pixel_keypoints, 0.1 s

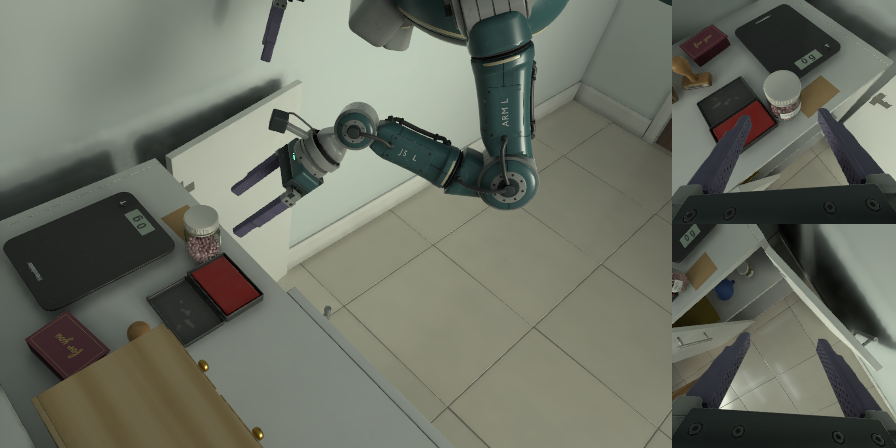R -127 -329 1075, -31 80 52, -8 -57 82, 80. L -149 -25 909, -78 50 37, -15 -73 67, 80. Camera 1556, 11 -69 -72

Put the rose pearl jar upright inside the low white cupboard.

R448141500 L449427512
